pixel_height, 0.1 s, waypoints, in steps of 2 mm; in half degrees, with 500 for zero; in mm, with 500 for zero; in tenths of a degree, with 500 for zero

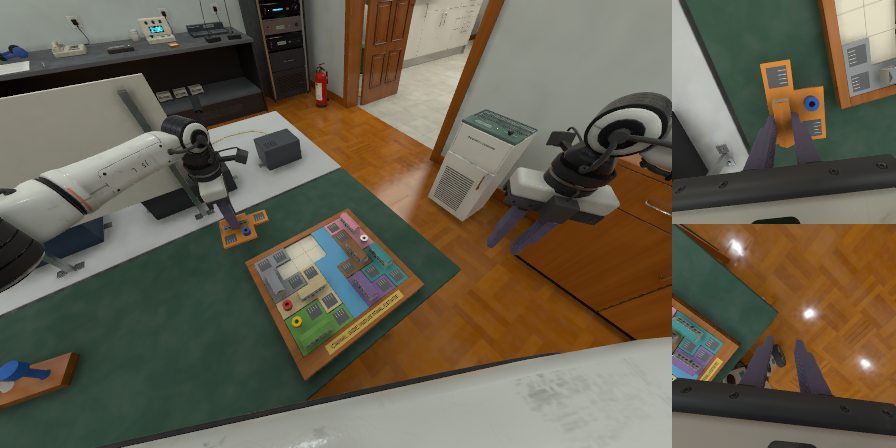R 357 395 268, 0 100 0, 92 0 -39, 34. L -288 483 407, 0 100 1, 45 1 -89, 23. Base. Camera 1342, 0 77 63, 100 0 0

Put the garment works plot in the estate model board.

R503243474 L235219434499519500477 B500500500
